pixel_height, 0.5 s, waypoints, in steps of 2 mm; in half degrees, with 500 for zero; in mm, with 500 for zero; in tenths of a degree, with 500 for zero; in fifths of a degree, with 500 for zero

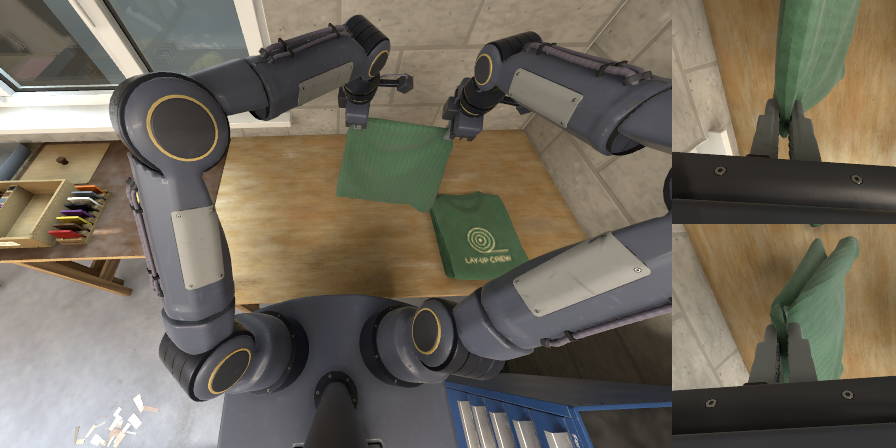R 278 417 487, 6 92 38, -16 39 -91, 7. L 56 416 525, 6 92 38, -15 38 -91, 8. Base. Head -2 61. Camera 1584, 0 88 48, 100 0 0

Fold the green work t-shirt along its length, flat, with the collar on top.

R457147583506530498499 L368120583507530498498 B500500500 E500500
